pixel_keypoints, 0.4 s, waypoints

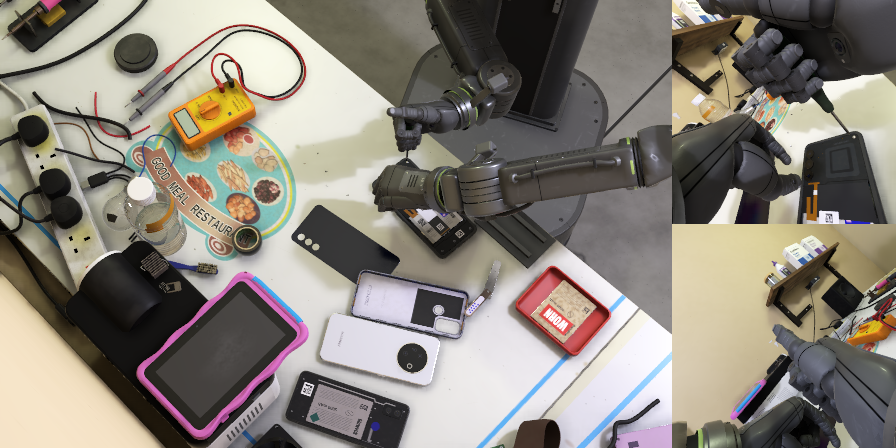R 95 -97 1388, -32 83 -45, -94 -35 1, 0, tips 59 78 67, 19 36 49, 5 34 43, -10 33 39, -23 30 41. L 87 -41 1472, -16 31 94, 93 37 4, 6, tips 12 -26 105, 13 -52 105, 5 -37 62, -8 -34 56, -18 -33 50. Base. Camera 1380, -3 -39 -92

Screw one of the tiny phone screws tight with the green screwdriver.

R550301500602380504591389499t495503500i499501498m499503500r500502500l500501499 L574413500565463500546452500t500500499i500499500m500500501r500500501l500500500 B500500500
